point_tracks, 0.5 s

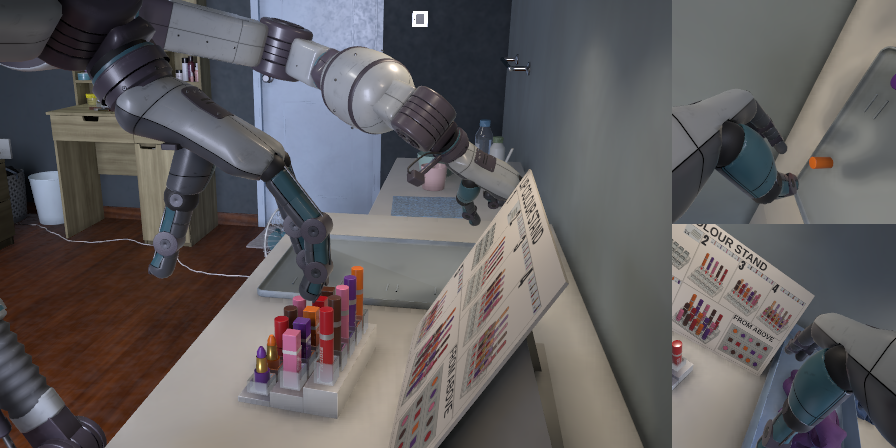R -88 38 588, 0 96 29, 97 7 -22, 119, tips 21 -14 152, 30 130 154, 6 130 155. L 285 -9 1222, 16 62 77, -96 -9 27, 19, tips 21 -31 154, 23 -85 155, 8 -54 93. Base. Camera 462, 0 -96 -30
0: (229.2, 130.4, 0.552)
1: (163.8, 259.2, 0.603)
2: (311.3, 271.8, 0.572)
3: (0.021, -0.014, 0.152)
4: (0.030, 0.130, 0.154)
5: (0.006, 0.130, 0.155)
10: (491.0, 174.2, 1.130)
11: (478.8, 217.1, 1.227)
12: (500.1, 219.0, 1.217)
13: (0.021, -0.031, 0.154)
14: (0.023, -0.085, 0.155)
15: (0.008, -0.054, 0.093)
base: (0.000, 0.000, 0.000)

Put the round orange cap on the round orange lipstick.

0: (229.1, 130.6, 0.552)
1: (163.7, 259.2, 0.603)
2: (311.2, 271.9, 0.572)
10: (493.9, 197.1, 1.150)
11: (481.4, 237.6, 1.248)
12: (502.3, 239.4, 1.238)
13: (0.021, -0.030, 0.154)
14: (0.023, -0.086, 0.155)
